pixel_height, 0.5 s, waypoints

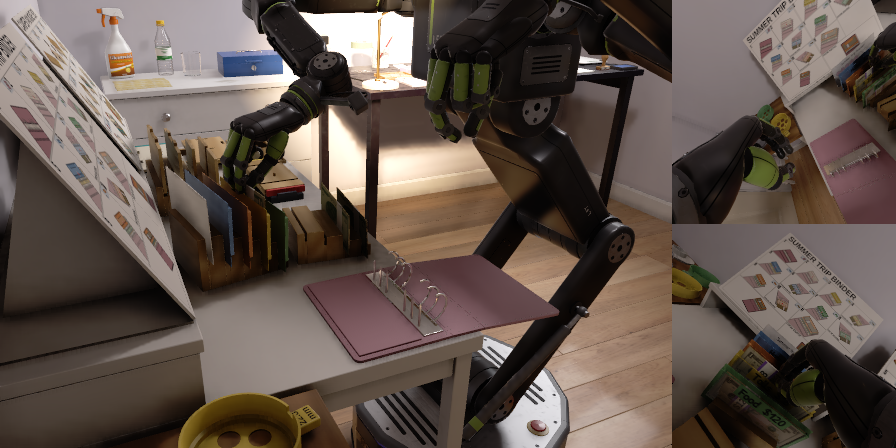R -135 296 806, -31 92 -22, -70 -38 -60, 0, tips 16 47 122, 20 59 127, 3 58 127, -10 40 66, -21 39 59. L 135 153 600, 0 100 0, 90 0 44, 11, tips 15 -34 124, 24 -60 125, 6 -61 125, -10 -40 66, -22 -39 59. Base. Camera 418, 0 41 91, 100 0 0

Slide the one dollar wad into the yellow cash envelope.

R247176135501500502506t500495500i499505500m499504500r500500500l500500500 L460125265500500500499t500500500i500500500m500500500r500500499l500500500 B500500500
